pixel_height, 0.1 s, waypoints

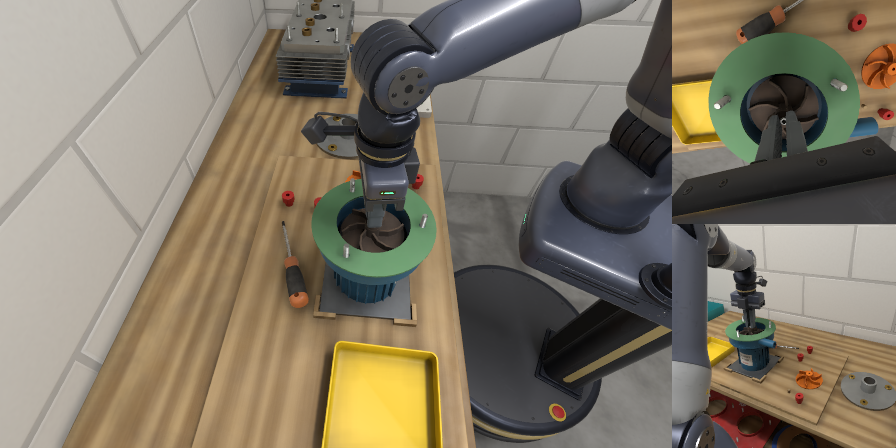R 55 398 332, 0 100 0, -5 0 100, 9. Base. Camera 596, 0 78 62, 100 0 0

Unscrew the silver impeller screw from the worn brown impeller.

R373215197500501500491 B500500500
